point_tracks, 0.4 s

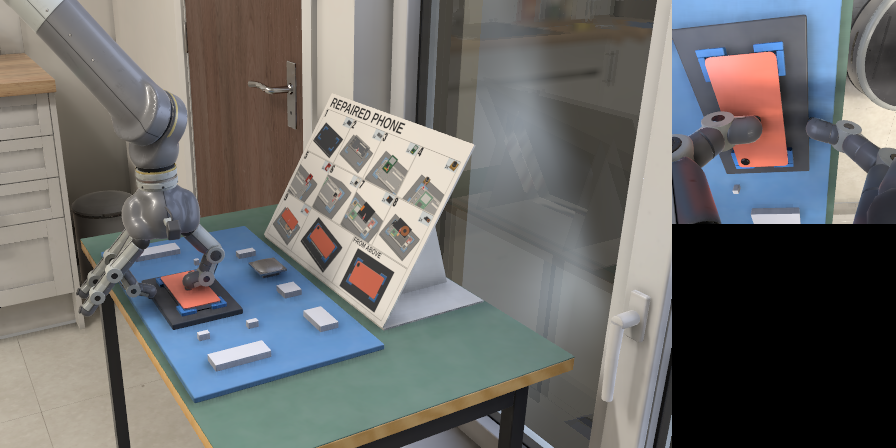R -257 105 1175, 2 93 37, -94 15 -31, 40, tips 0 -32 155, 30 125 157, 0 31 160, -30 125 157. Base. Camera 553, 0 -93 -36
0: (161.1, 219.1, 1.131)
1: (188.9, 287.3, 1.185)
2: (150.0, 294.2, 1.166)
3: (0.000, -0.032, 0.155)
4: (0.030, 0.125, 0.157)
5: (0.000, 0.031, 0.160)
6: (-0.030, 0.125, 0.157)
base: (0.000, 0.000, 0.000)

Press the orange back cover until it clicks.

0: (161.5, 223.1, 1.133)
1: (188.3, 291.7, 1.187)
2: (146.6, 298.0, 1.166)
3: (0.000, -0.036, 0.162)
4: (0.030, 0.124, 0.157)
5: (0.000, 0.032, 0.160)
